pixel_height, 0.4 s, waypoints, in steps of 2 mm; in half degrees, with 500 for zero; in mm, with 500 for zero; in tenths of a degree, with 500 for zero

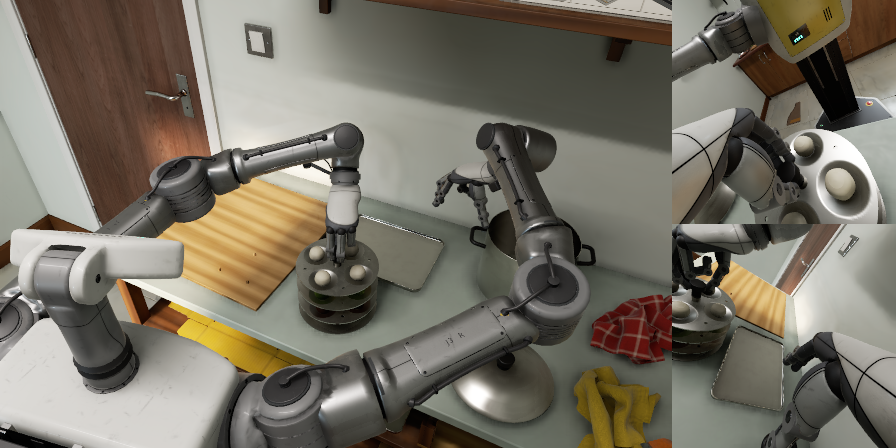R 275 720 899, 0 100 0, -68 0 73, 104, tips 9 -10 133, 25 113 135, 7 113 135, -11 44 71. L -2 770 833, 0 100 -1, 3 1 100, 23, tips 15 -29 134, 26 -68 136, 7 -69 135, -11 -47 60. Base. Camera 1768, 0 64 77, 100 1 0

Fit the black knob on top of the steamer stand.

R460211524t500501500i500500500m500500500r500500500 L336249498500489500502t500501500i500499500m500499500r500501500 B500500500
